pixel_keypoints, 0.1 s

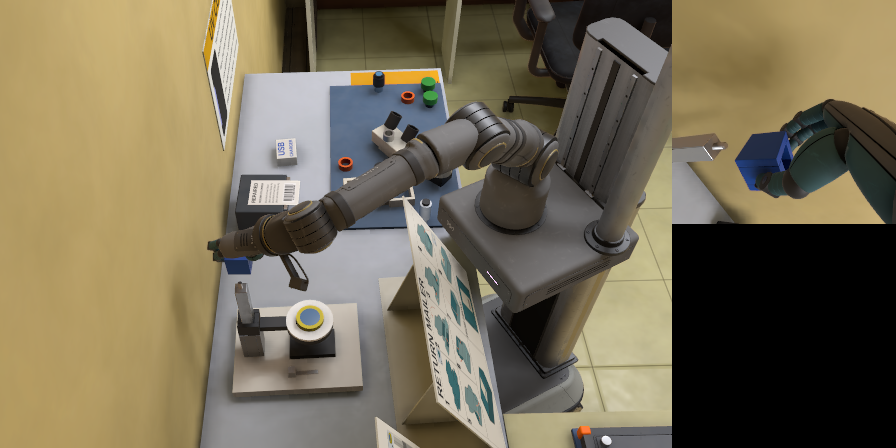R -169 54 1168, -14 22 97, -99 -4 -13, 35, tips 13 13 104, 18 61 105, 3 62 105. Base. Camera 1225, -3 -64 -76

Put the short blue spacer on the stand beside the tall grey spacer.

R406548499413566498389567497t502522495i499487497m500493498 B500500500
